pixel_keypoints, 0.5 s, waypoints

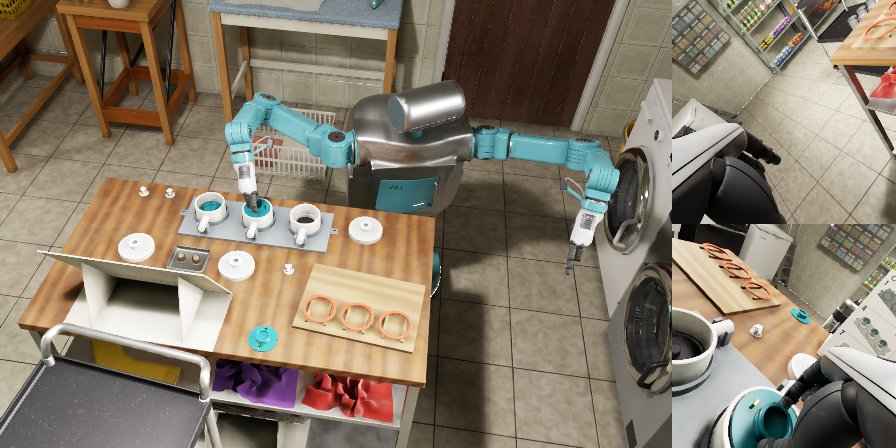R -244 -60 1917, 13 69 71, 1 72 -70, 20, tips 14 23 124, 14 71 125, 7 45 63. L 634 85 1701, -2 70 71, 34 -67 66, 71, tips 15 12 123, 15 -105 124, 7 -44 74. Base. Camera 1418, 2 -70 -72

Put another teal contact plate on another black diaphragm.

R418429504421469501420478507t502521495i503480494m500500500 L745499500733526502730565498t500500501i500500500m500500499 B500500500
